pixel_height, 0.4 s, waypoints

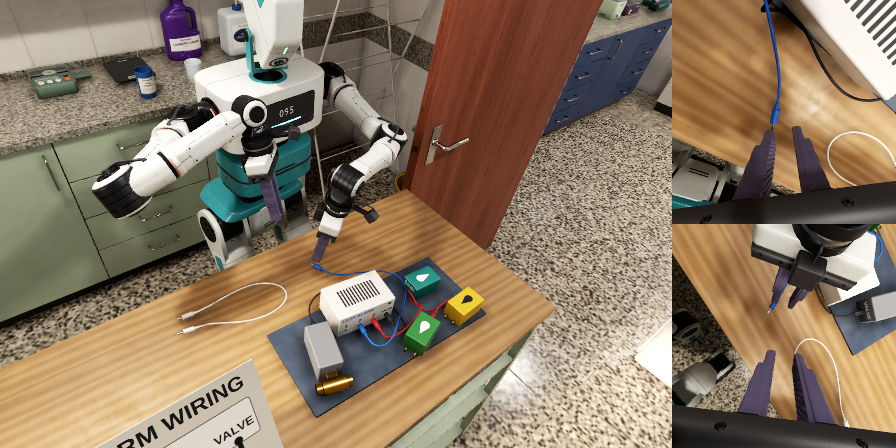R -91 718 799, 22 96 -15, -7 -14 -99, 23. L 18 840 785, -21 98 4, -20 0 -98, 23. Base. Camera 919, 5 68 73, 100 -8 0

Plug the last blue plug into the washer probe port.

R275212201500500500500 L317251080 B500500528
